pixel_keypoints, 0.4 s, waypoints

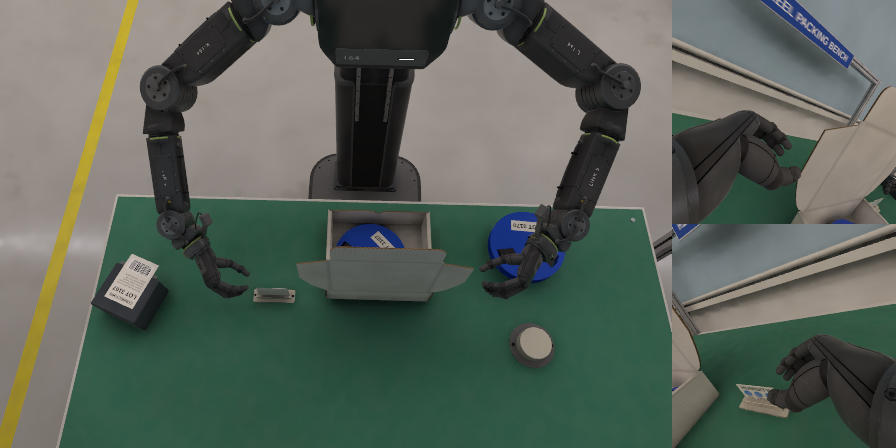R -213 130 1165, 85 29 44, -6 89 -46, 21, tips 13 23 105, 18 56 106, 4 56 105, -10 57 102, -23 59 92. L 311 108 1041, -93 20 30, 1 -82 57, 24, tips 13 -21 104, 18 -58 105, 3 -58 105, -10 -58 102, -23 -60 92. Base. Camera 1194, -1 -41 -91

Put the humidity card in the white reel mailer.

R357572497408573503405603503t500500500i500500500m500500500l501500500 L710562500647563500650591500t500500500i500501499m500499500r500500500l500500500 B500500500
